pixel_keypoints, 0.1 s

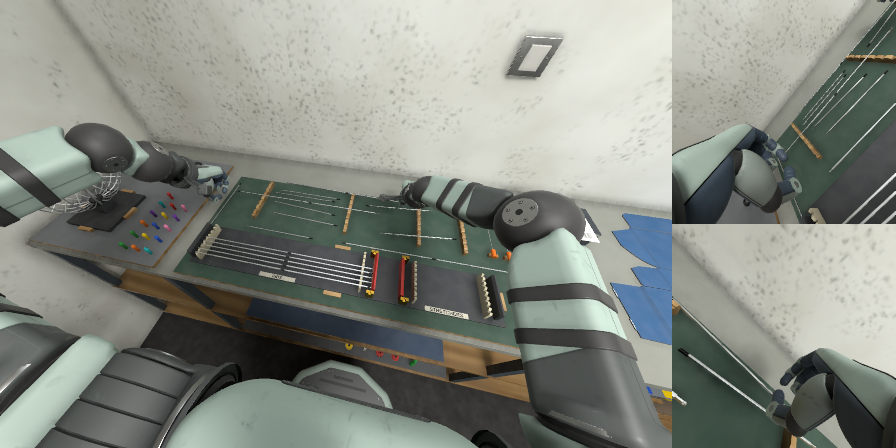R 226 -84 775, -1 44 90, 29 -86 42, 2, tips 15 29 90, 15 51 92, 5 37 62, -9 34 56. L -299 -74 590, 0 61 79, -21 77 -60, 2, tips 14 -29 91, 15 -51 92, 5 -37 62, -8 -34 55. Base. Head 12 52. Camera 626, 0 -61 -79

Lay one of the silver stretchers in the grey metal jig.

R575433504563467504564460503t500499500i500500500m500500500r500500500 L365399500383463496390451504t500500500i500500500m500500500r500500500 B500500500
